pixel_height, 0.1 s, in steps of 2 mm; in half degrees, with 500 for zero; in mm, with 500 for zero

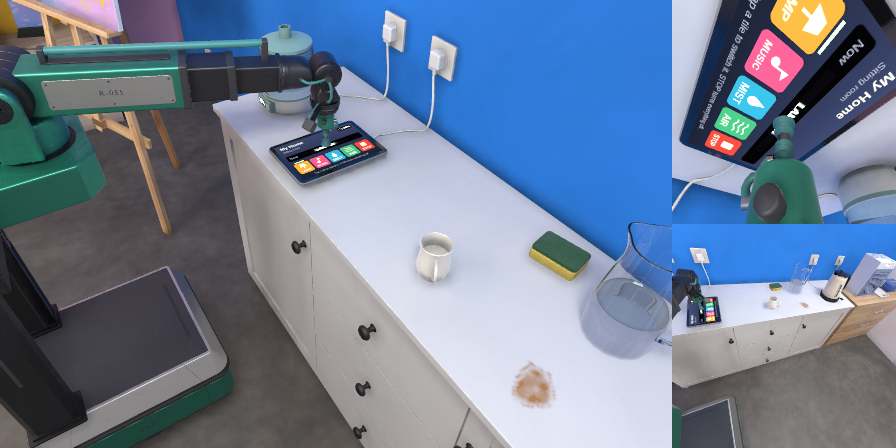R -25 703 1032, 0 100 0, -99 0 14, 40. Camera 1535, 0 69 73, 100 0 0

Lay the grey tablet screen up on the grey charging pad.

R319131435501500495500
